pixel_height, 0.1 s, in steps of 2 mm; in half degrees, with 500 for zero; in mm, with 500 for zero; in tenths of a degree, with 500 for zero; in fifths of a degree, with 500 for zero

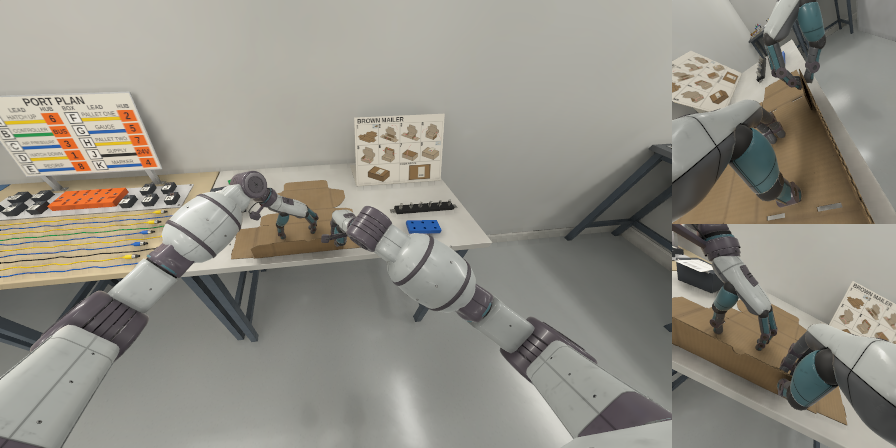R 3 574 497, -16 98 12, -14 -14 98, 1, tips 22 51 148, 30 73 152, 6 72 151. L -142 611 570, 0 100 1, -95 1 -32, 88, tips 21 -3 153, 30 -112 154, 6 -110 154. Base. Head -7 45. Camera 1483, 0 71 71, 100 0 0

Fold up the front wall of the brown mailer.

R334240453500499500499t502514496i500486496m500496500 L297233431499500500497t500498500i500500500m500501501 B500500500
